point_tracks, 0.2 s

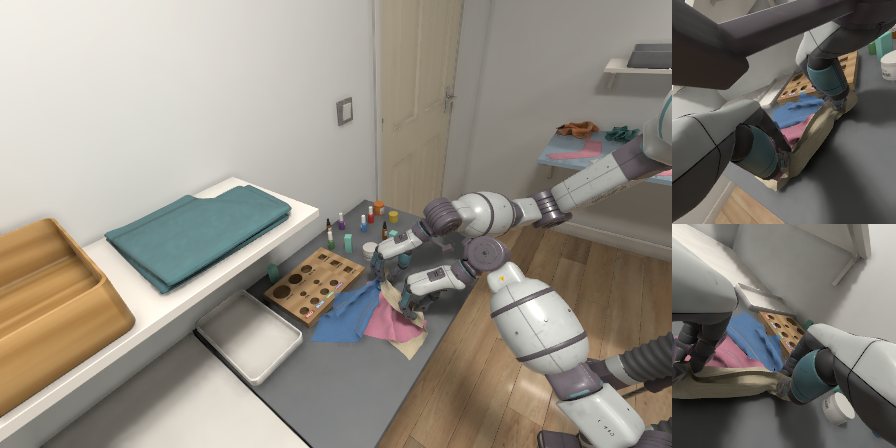R 158 164 972, -10 82 56, -99 -9 -5, 0, tips 21 50 152, 25 71 154, 6 69 154. L 218 236 859, -10 83 55, 99 6 8, 0, tips 22 -54 151, 29 -71 154, 6 -67 153. Base. Camera 755, -9 -82 -57
0: (394.0, 245.5, 0.905)
1: (389.2, 276.0, 0.972)
2: (382.8, 275.5, 0.971)
3: (0.021, 0.050, 0.152)
4: (0.025, 0.071, 0.154)
5: (0.006, 0.069, 0.154)
10: (426.0, 277.1, 0.792)
11: (418.2, 309.3, 0.859)
12: (411.1, 309.0, 0.858)
13: (0.022, -0.054, 0.151)
14: (0.029, -0.071, 0.154)
15: (0.006, -0.067, 0.153)
base: (0.000, 0.000, 0.000)

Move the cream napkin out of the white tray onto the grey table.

0: (397.4, 245.5, 0.923)
1: (394.8, 275.3, 0.991)
2: (388.5, 275.0, 0.991)
3: (0.027, 0.083, 0.136)
4: (0.029, 0.046, 0.143)
5: (0.007, 0.059, 0.149)
10: (428.2, 277.3, 0.807)
11: (422.6, 308.5, 0.876)
12: (415.5, 308.3, 0.875)
13: (0.026, -0.084, 0.136)
14: (0.029, -0.047, 0.144)
15: (0.007, -0.056, 0.148)
